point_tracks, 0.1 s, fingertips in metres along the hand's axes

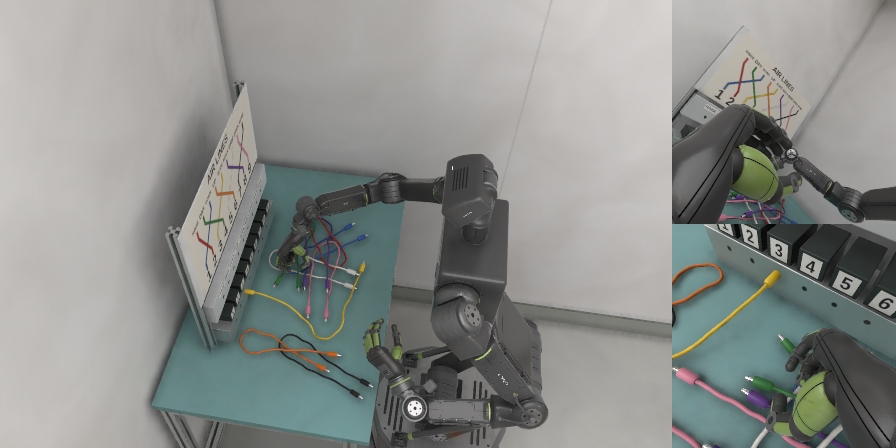R -130 155 2089, 30 88 37, -95 26 17, 17, tips 17 25 107, 17 69 108, 7 44 74, -10 41 66, -22 39 60. L 138 277 1713, 11 -81 58, 87 36 34, 29, tips 15 -25 125, 21 -69 125, 4 -69 125, -12 -69 122, -27 -71 109. Base. Camera 1746, -2 -64 -77
0: (283.3, 238.4, 2.045)
1: (300.7, 268.8, 2.086)
2: (290.1, 271.5, 2.092)
3 thumb: (0.017, 0.025, 0.107)
4 index: (0.017, 0.069, 0.108)
5 middle: (0.007, 0.044, 0.074)
6 ring: (-0.010, 0.041, 0.066)
7 little: (-0.022, 0.039, 0.060)
10: (383.1, 367.3, 1.644)
11: (393.6, 328.3, 1.722)
12: (378.3, 322.7, 1.705)
13 thumb: (0.015, -0.025, 0.125)
14 index: (0.021, -0.069, 0.125)
15 middle: (0.004, -0.069, 0.125)
16 ring: (-0.012, -0.069, 0.122)
17 little: (-0.027, -0.071, 0.109)
base: (0.000, 0.000, 0.000)

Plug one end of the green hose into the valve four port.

0: (290.0, 239.4, 2.045)
1: (301.7, 271.6, 2.090)
2: (290.6, 273.1, 2.092)
3 thumb: (0.017, 0.024, 0.107)
4 index: (0.017, 0.070, 0.108)
5 middle: (0.007, 0.044, 0.073)
7 little: (-0.021, 0.039, 0.060)
10: (383.4, 367.1, 1.644)
11: (393.9, 328.2, 1.722)
12: (378.6, 322.6, 1.705)
14 index: (0.021, -0.069, 0.126)
